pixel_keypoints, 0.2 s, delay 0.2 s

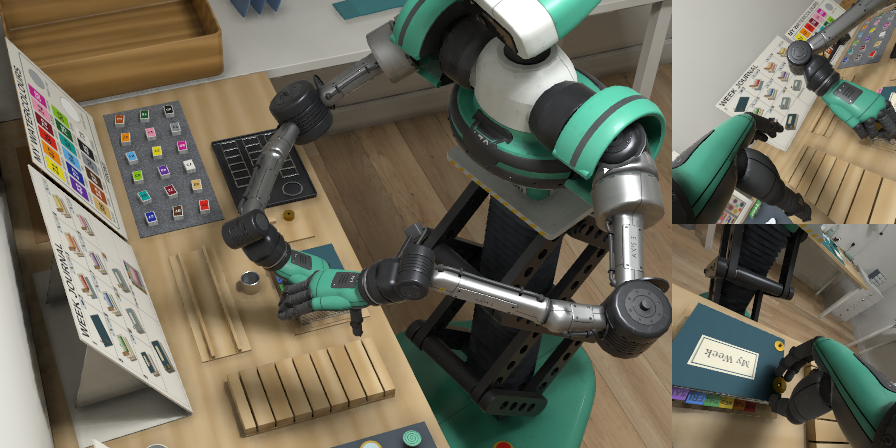R -47 137 2002, -1 72 69, 100 -2 3, 25, tips 15 27 124, 23 66 125, 6 66 125, -10 40 65, -21 39 59. L -20 146 1776, -21 64 74, 93 36 -5, 96, tips 15 12 123, 21 -106 124, 4 -106 125, -13 -107 122, -28 -104 102. Base. Camera 1553, 1 -71 -70

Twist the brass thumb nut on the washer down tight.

R472542500462612500484611500t500504500i500497500m500497500r500500501l500500501 L503566500 B500500500
